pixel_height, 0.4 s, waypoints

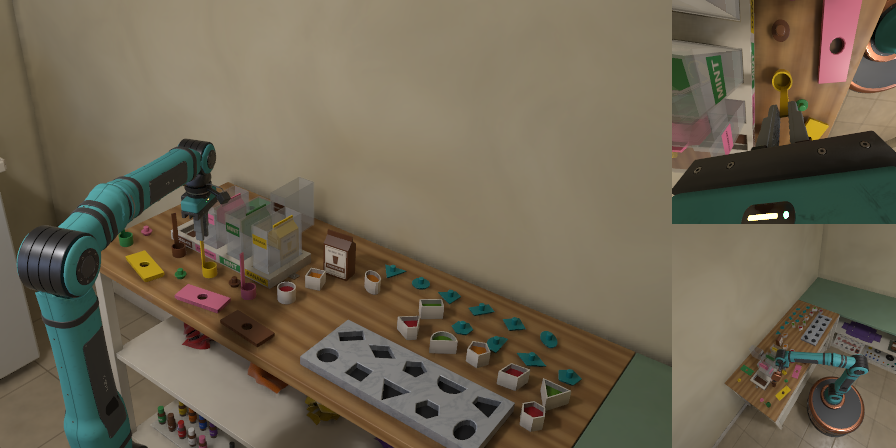R -337 971 1625, 0 100 0, -31 0 -95, 13. Base. Camera 1103, 1 50 87, 100 -2 0

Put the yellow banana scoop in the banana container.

R212182282500546500496 B500500500
